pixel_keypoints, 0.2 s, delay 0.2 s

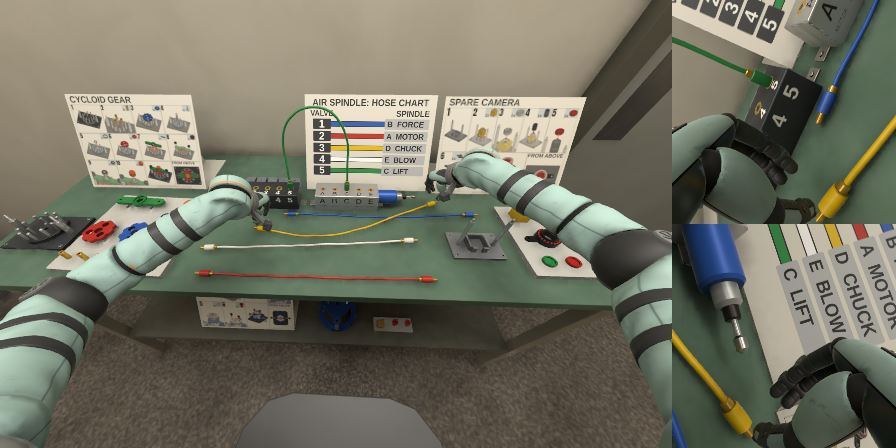R 309 -95 702, 22 54 81, -39 -72 58, 24, tips 13 21 104, 18 57 106, 3 58 105. L -214 -19 637, -24 57 79, -23 75 -61, 24, tips 13 -21 104, 18 -57 105, 3 -57 105. Base. Camera 515, -1 -67 -74

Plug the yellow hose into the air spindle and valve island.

R599420530598469522588453529t500498500i500502500m500500500 L425456529422507521430487528t500500500i500498500m500498500 B500500500
